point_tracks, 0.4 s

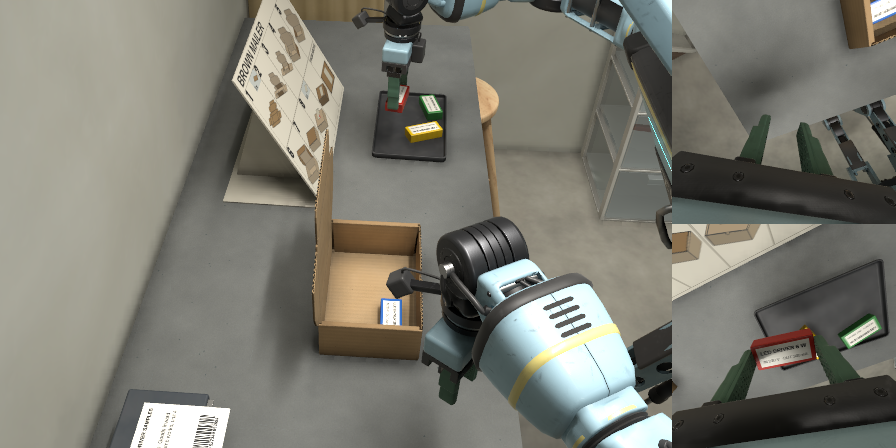R 120 -258 1443, 0 74 67, 26 -65 71, 71. L 146 187 882, 0 74 67, 64 -52 57, 34. Base. Camera 901, 1 -74 -67
0: (400.3, 34.9, 1.362)
1: (391.6, 103.3, 1.411)
2: (401.2, 78.9, 1.475)
10: (470.1, 314.2, 0.802)
11: (469.7, 366.1, 0.898)
12: (445.2, 394.8, 0.867)
base: (0.000, 0.000, 0.000)

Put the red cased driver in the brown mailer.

0: (394.4, 67.7, 1.268)
1: (387.6, 138.5, 1.320)
2: (394.4, 113.4, 1.378)
10: (470.3, 314.0, 0.801)
11: (469.8, 365.9, 0.897)
12: (445.4, 394.6, 0.867)
